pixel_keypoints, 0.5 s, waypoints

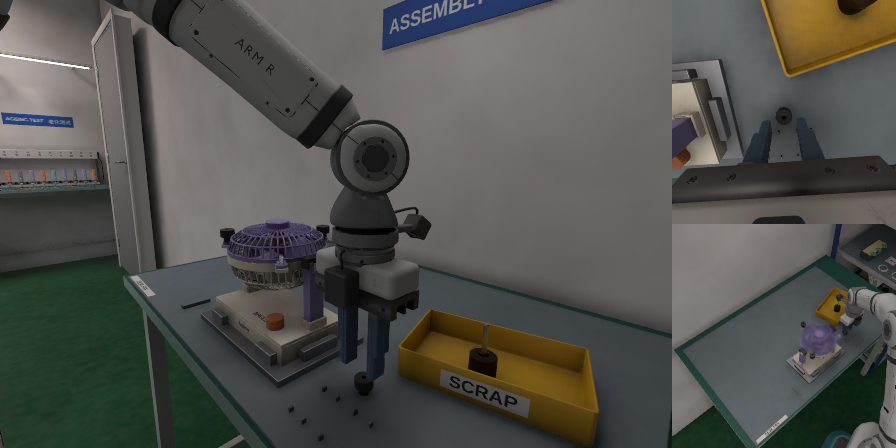R 29 153 378, -1 98 19, 68 14 -71, 30. Base. Camera 275, 1 -98 -19

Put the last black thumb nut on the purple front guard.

R527577512515715493534734531
